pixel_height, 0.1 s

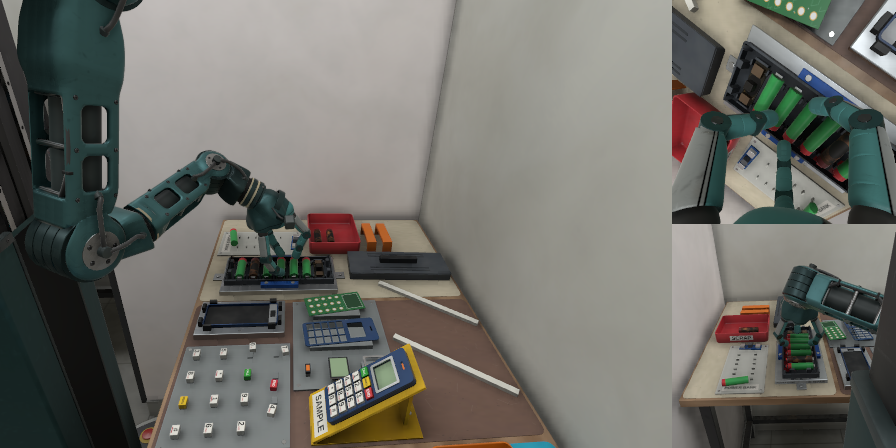R -77 458 707, 34 94 5, -93 34 -11, 47, tips 0 -16 146, 35 20 153, -34 19 153. Base. Camera 496, 3 46 89, 100 -5 0

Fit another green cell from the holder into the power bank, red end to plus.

R288256039500501499523t500469506i506503500m493504500 B500500500
